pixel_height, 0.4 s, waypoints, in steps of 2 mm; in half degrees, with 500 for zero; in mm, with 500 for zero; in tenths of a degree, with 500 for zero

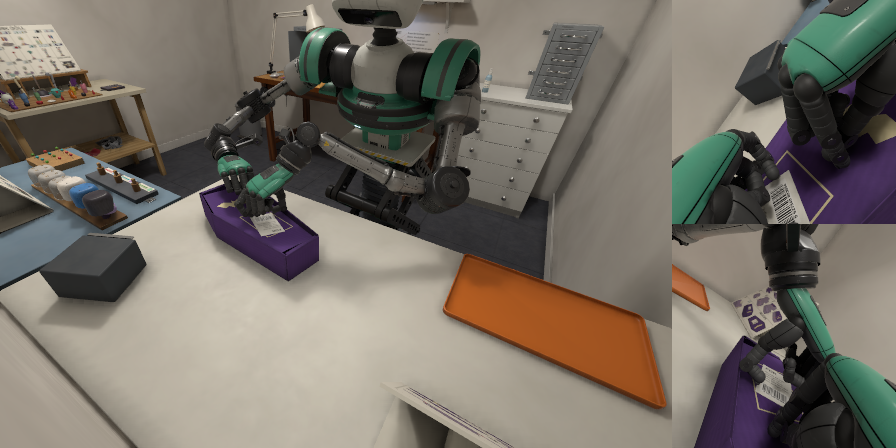R -200 416 652, 30 83 -47, 44 -56 -71, 0, tips 8 50 121, 19 44 123, 6 44 70, -10 41 63, -22 40 57. L -164 422 598, -6 99 -9, 88 10 47, 27, tips 19 -18 107, 16 -75 107, 6 -44 74, -10 -40 66, -21 -39 60. Base. Camera 1272, 2 59 81, 100 -3 0

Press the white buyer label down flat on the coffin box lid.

R252204425501500500501t507499501i501495498m500500499r501500499l500500500 L262216425500499500499t498500500i500500501m500500500r500500500l500500500 B500500500
